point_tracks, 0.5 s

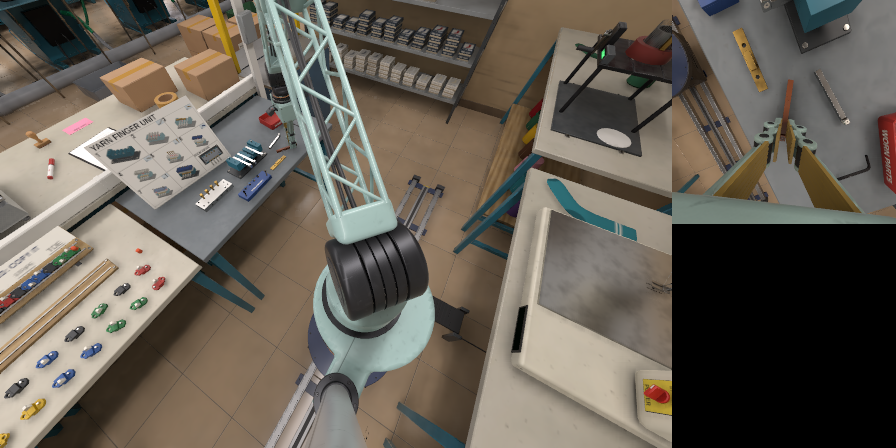R -230 -421 1190, 0 51 86, -49 -75 44, 9. Base. Camera 1653, 0 -51 -86
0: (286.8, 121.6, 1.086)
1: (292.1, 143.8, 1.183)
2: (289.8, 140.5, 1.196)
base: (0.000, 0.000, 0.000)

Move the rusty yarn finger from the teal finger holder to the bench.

0: (286.9, 121.8, 1.088)
1: (293.1, 145.4, 1.179)
2: (289.0, 139.3, 1.203)
